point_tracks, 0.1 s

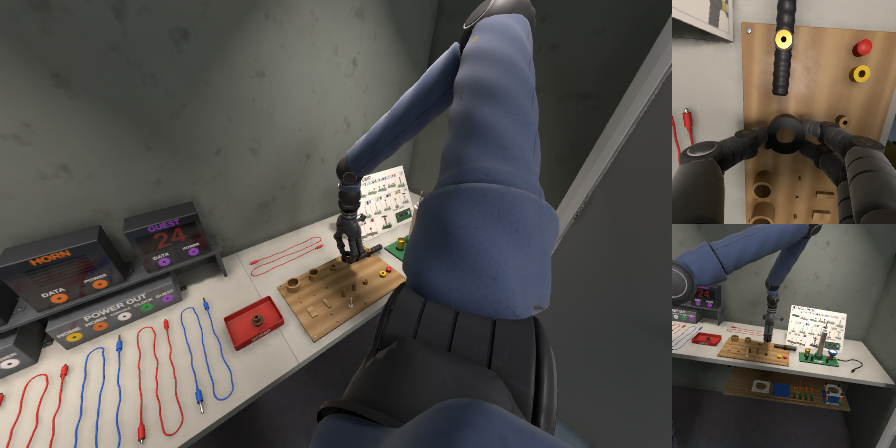R 45 119 950, -1 83 56, 59 46 -67, 39, tips 0 -31 176, 15 31 178, -15 30 177. Base. Head -57 33. Camera 701, 0 -83 -55
0: (347.3, 228.3, 0.883)
1: (341.8, 249.1, 0.970)
2: (351.0, 257.1, 0.931)
3: (0.000, -0.031, 0.176)
4: (0.015, 0.031, 0.178)
5: (-0.015, 0.030, 0.177)
base: (0.000, 0.000, 0.000)
head: (-1.001, 0.579)

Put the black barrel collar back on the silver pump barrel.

0: (349.4, 225.8, 0.881)
1: (344.7, 247.7, 0.963)
2: (351.8, 253.7, 0.934)
3: (0.000, -0.014, 0.171)
4: (0.015, 0.017, 0.175)
5: (-0.015, 0.016, 0.174)
